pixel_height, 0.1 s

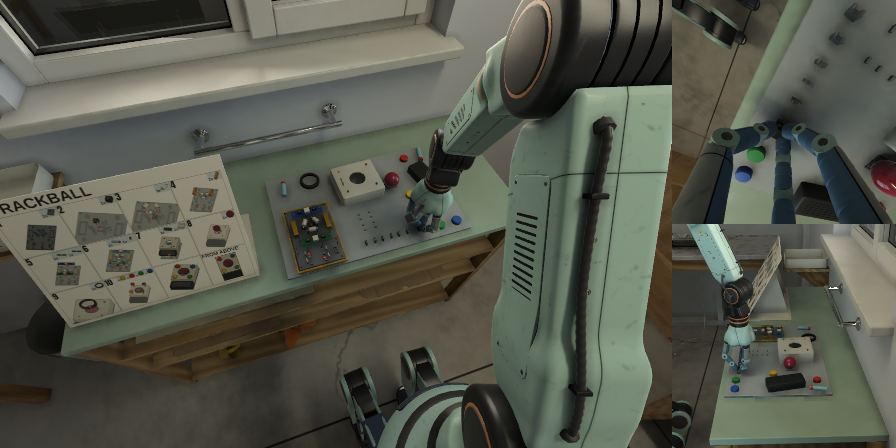R 222 667 436, 0 100 -1, -30 1 95, 4, tips 0 -17 147, 6 2 148, -6 2 148. Base. Head -17 57. Camera 698, 0 84 54, 100 0 0

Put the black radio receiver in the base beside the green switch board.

R421219044500501500496t500505498i490496494m511495494 B500500500
